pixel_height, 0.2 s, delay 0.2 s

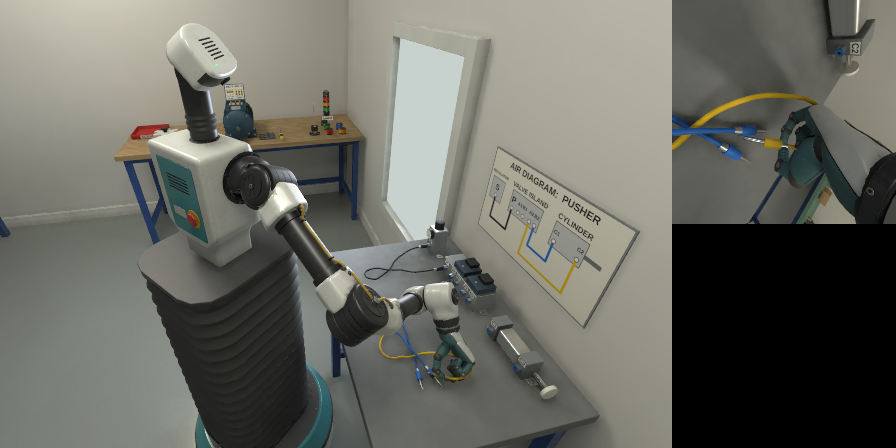R 275 849 536, -42 68 -60, 89 45 -12, 0, tips 17 35 106, 22 53 108, 6 45 63, -10 43 56, -22 42 51. Base. Camera 892, 0 55 83, 100 1 0

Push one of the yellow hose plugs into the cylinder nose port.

R448380044505525478501t502508497i498494497r500499500l501500500 B500500500
